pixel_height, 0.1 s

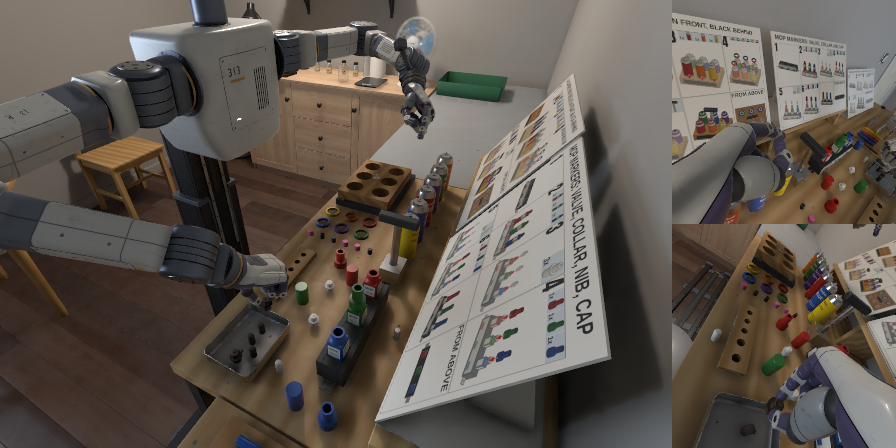R -139 510 443, 2 100 2, 70 -3 71, 3, tips 15 33 125, 16 57 126, 7 44 65, -10 42 57, -22 41 52. L 159 317 805, -56 64 -52, -68 0 74, 0, tips 33 -78 95, 28 -110 121, 5 -40 64, -9 -38 59, -22 -37 55. Base. Camera 601, 0 60 80, 100 1 0

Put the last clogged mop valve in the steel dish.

R245308073500488500497t501508498i501491497m500500500r500500500l500500500 L400131284t500500500i500500500m500500500r500500499l500500500 B500500500
